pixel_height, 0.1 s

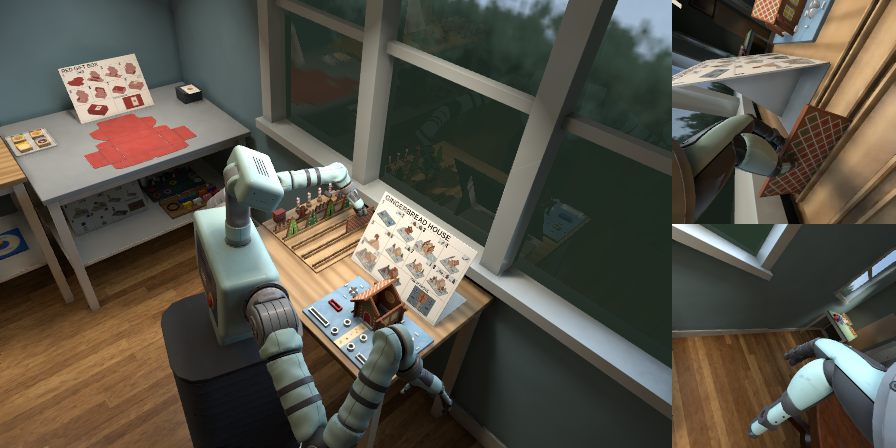R 261 1019 599, 0 100 0, 93 0 -35, 81, tips 13 -10 103, 18 89 104, 3 90 105. L 161 1213 1528, 26 94 22, -65 0 76, 3, tips 13 -34 105, 18 -49 106, 3 -49 107. Base. Camera 1297, 3 64 77, 100 -5 0

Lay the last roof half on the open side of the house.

R424398278 L359213091500500500497t498492497i500503499m500505498 B500500500
